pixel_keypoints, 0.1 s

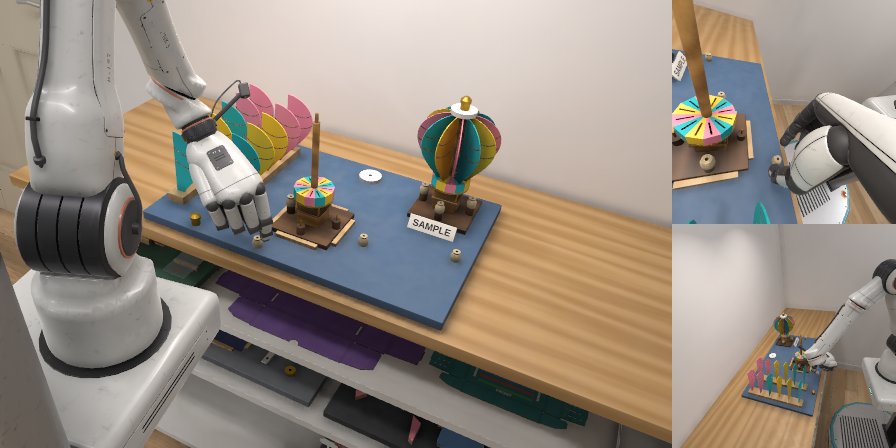R -152 0 1148, 16 70 69, 52 54 -67, 22, tips 21 36 176, 22 97 178, 9 62 105, -14 57 94, -31 56 84. Base. Camera 1613, 5 -81 -59

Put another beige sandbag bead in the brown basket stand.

R401436502415498500423514504t500500500i500499500m500500500r500500500l501500500 B500500500
